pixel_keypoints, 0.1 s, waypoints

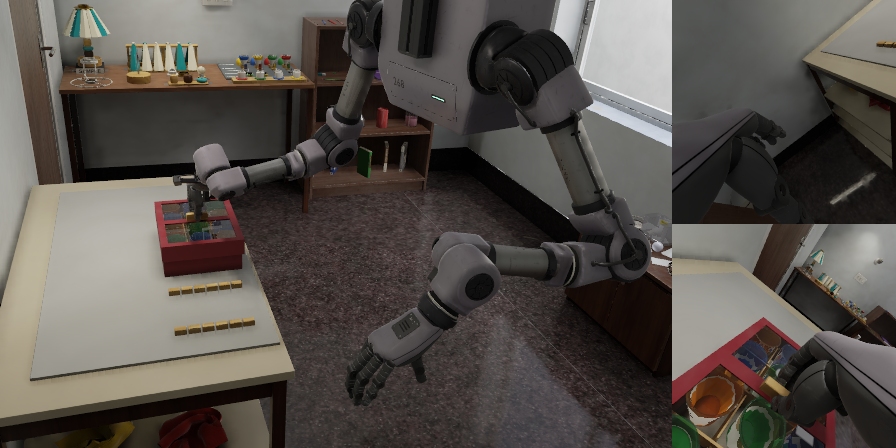R -370 -26 1668, -11 87 48, -38 -48 79, 8, tips 15 34 124, 21 58 126, 5 56 125, -12 43 56, -28 40 51. L 81 250 1002, -6 89 45, 96 -7 27, 96, tips 15 12 123, 26 -105 124, 5 -106 125, -16 -106 122, -40 -102 103. Base. Camera 862, 6 -89 -45

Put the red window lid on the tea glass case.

R361424500362490498359479503t500493500i501508500m500508500r500499502l500499500 L557641500583725500515741500 B500500500
